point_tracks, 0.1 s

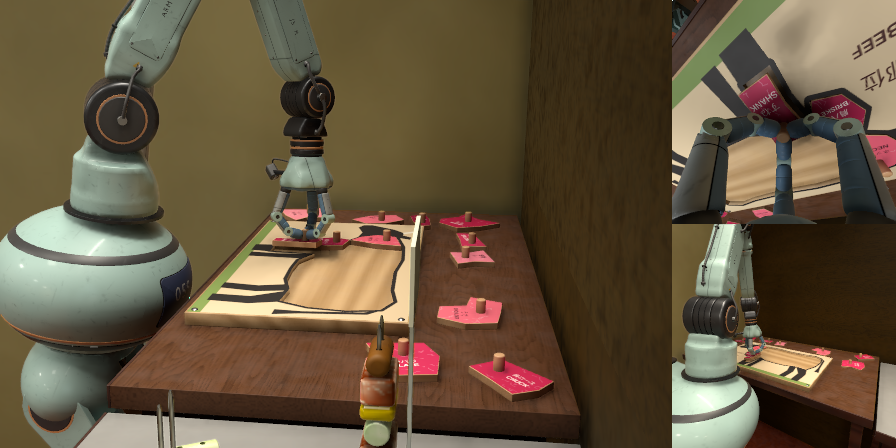R -54 26 1488, -1 99 15, 95 -3 30, 8, tips 0 -13 132, 10 6 132, -10 6 132. Base. Camera 424, 0 -97 -24
0: (305.8, 170.9, 1.471)
1: (297.5, 237.7, 1.484)
2: (312.7, 237.2, 1.492)
3: (0.000, -0.013, 0.132)
4: (0.010, 0.006, 0.132)
5: (-0.010, 0.006, 0.132)
base: (0.000, 0.000, 0.000)

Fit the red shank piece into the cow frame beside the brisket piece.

0: (305.7, 174.0, 1.472)
1: (299.8, 240.6, 1.488)
2: (310.5, 240.2, 1.494)
3: (0.000, -0.003, 0.125)
4: (-0.002, -0.004, 0.122)
5: (0.002, 0.000, 0.122)
